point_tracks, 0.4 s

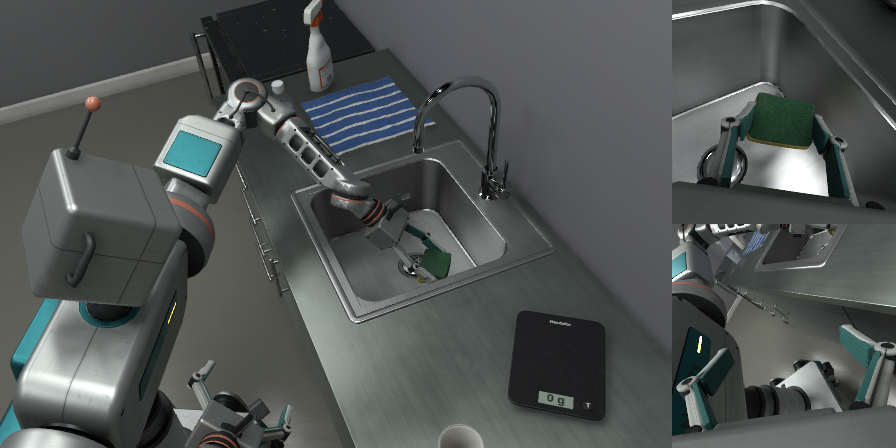R -153 288 1109, 11 -27 96, 86 51 5, 144. L 229 93 1499, 75 62 24, -35 68 -65, 78. Camera 1994, -11 -71 -69
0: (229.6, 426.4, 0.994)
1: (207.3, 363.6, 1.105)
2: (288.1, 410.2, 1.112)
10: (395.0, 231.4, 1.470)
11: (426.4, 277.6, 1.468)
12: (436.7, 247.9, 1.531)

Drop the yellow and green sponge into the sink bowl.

0: (229.7, 426.5, 0.994)
1: (207.3, 363.6, 1.105)
2: (288.1, 410.2, 1.112)
10: (402.1, 252.6, 1.533)
11: (433.3, 295.8, 1.533)
12: (441.2, 266.5, 1.597)
